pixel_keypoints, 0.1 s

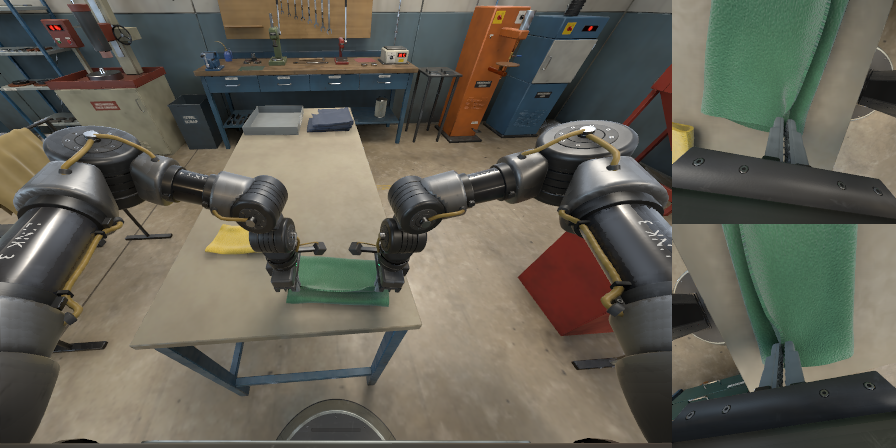R 115 165 600, -8 68 72, 1 -73 69, 5. L -108 165 601, 9 69 72, 0 72 -69, 4. Base. Head 0 45. Camera 1405, 0 -71 -71

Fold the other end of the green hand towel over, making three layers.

R553554503542601496541584506 L448555500459597504460589495 B500500500
